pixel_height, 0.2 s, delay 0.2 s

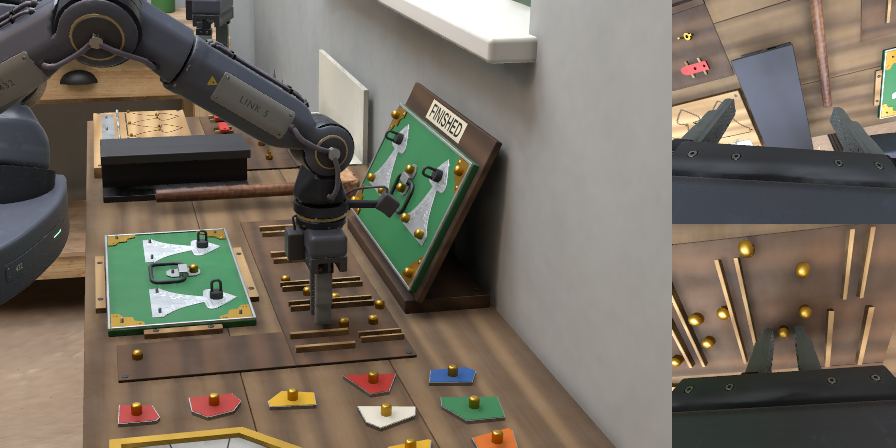R -16 576 1330, 0 100 0, 20 0 -98, 23. L -208 361 1903, 0 100 0, -13 0 -99, 110. Base. Camera 590, 0 32 95, 100 -1 0

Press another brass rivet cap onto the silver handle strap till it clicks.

R320309014500500500477 L214064228 B500500500
